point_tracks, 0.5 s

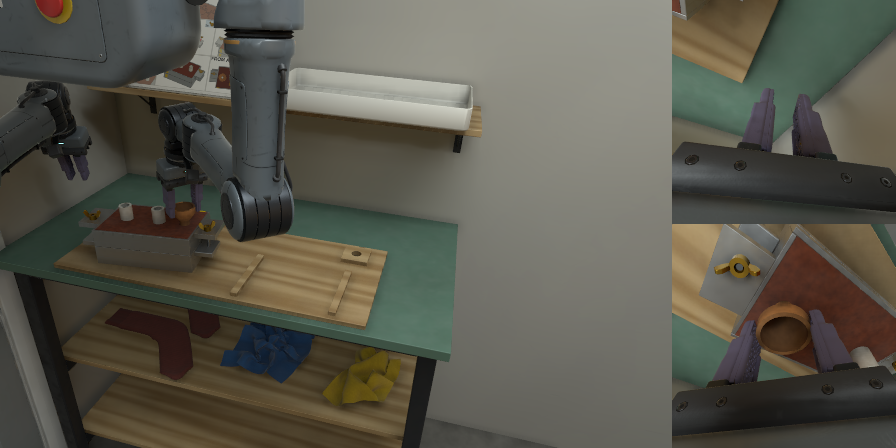R -344 -37 1113, -15 81 57, -78 26 -57, 50. L -626 -123 1195, -7 70 71, -100 0 -10, 22. Base. Camera 651, 5 -88 -47
0: (180.8, 159.7, 1.044)
1: (197.1, 202.8, 1.133)
2: (167.3, 210.3, 1.093)
10: (60.8, 130.9, 1.110)
11: (67.6, 172.0, 1.193)
12: (85.9, 172.3, 1.197)
base: (0.000, 0.000, 0.000)

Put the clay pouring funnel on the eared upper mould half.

0: (181.1, 162.9, 1.048)
1: (201.7, 204.5, 1.142)
2: (162.8, 214.6, 1.090)
